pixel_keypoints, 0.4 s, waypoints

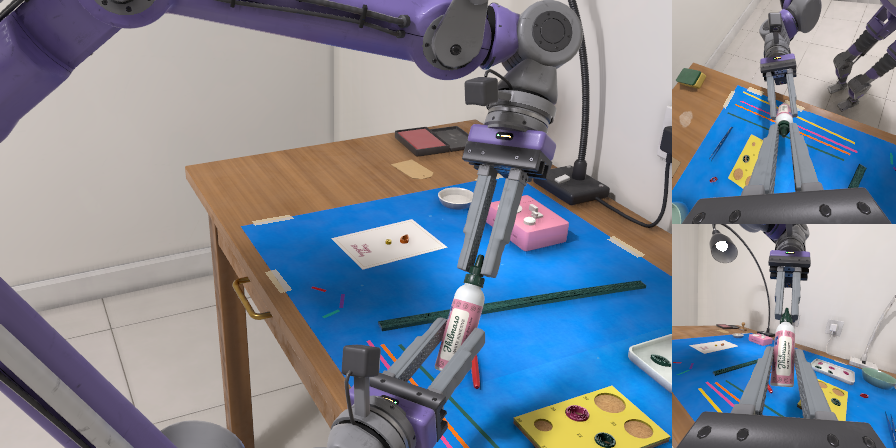R 119 112 769, 56 -46 69, 82 20 -53, 29. L 144 39 781, -28 96 -10, -80 -17 58, 15. Camera 1339, 0 -88 -47

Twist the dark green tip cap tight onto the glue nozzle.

R569785493599656495641675504 L672390500637557506646557494
